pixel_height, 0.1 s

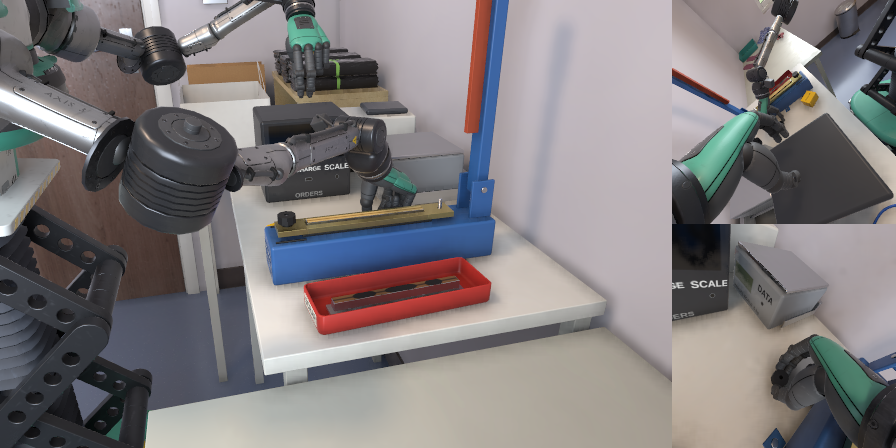R 69 385 853, -14 98 15, 72 0 69, 21, tips 15 27 124, 23 63 125, 7 63 125, -10 40 61, -21 40 55. L -71 185 1056, 1 100 0, -25 0 97, 54, tips 15 -12 124, 24 -81 125, 6 -82 125, -10 -40 66, -22 -39 60. Base. Camera 406, -1 42 91, 100 1 0

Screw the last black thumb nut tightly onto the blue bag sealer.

R377209039500506500485t500508498i499496499m500495498r500500498l500500498 L301086221500500500499t500501500i500500500m500500500r500500499l500500500
